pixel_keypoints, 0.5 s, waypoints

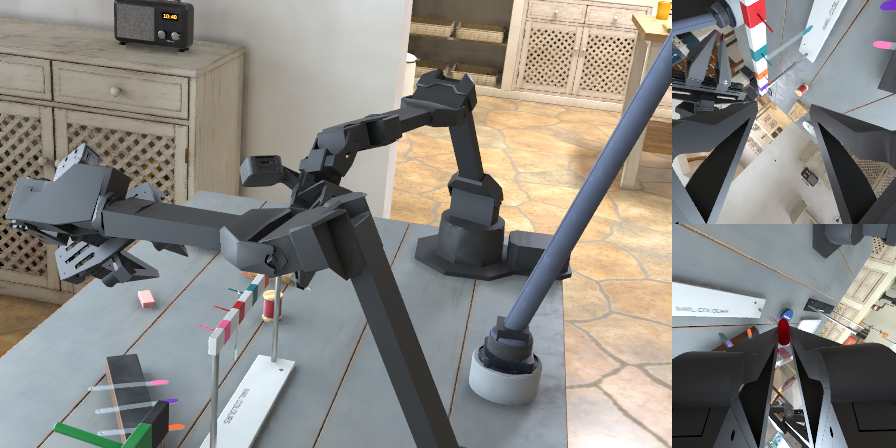R -44 68 1103, -23 88 -42, 35 -33 -87, 9. L -207 42 1066, 52 31 80, -79 54 31, 47. Camera 1473, 8 -93 -36

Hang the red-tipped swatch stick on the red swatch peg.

R515517501483643502498645513 L244545472305584482347565464
